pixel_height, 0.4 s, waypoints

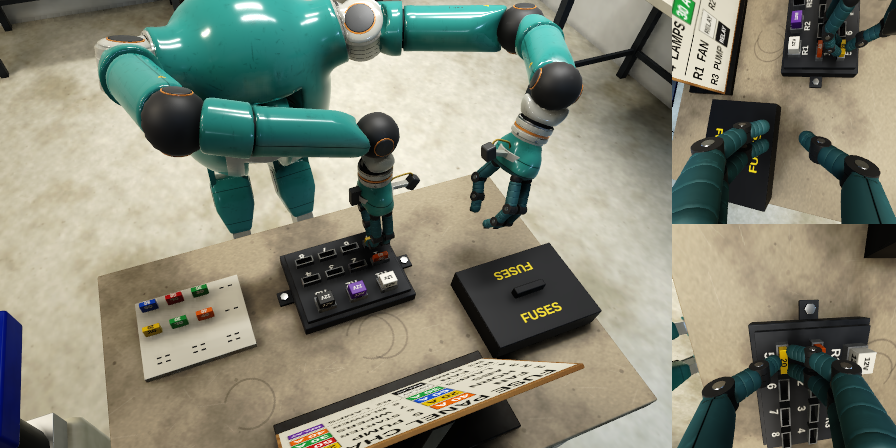R 82 754 558, 5 99 -10, 35 -11 -93, 5, tips 0 -11 144, 12 11 146, -12 10 147. L 274 665 543, -29 90 -33, -39 21 90, 32, tips 0 25 146, 12 -24 147, -12 -24 147. Base. Camera 814, 1 79 61, 100 -1 0

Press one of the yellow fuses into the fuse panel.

R370232072500500500505t500496500i500505500m500505500 L484212149500500500501t500500500i500500500m500500500 B500500500
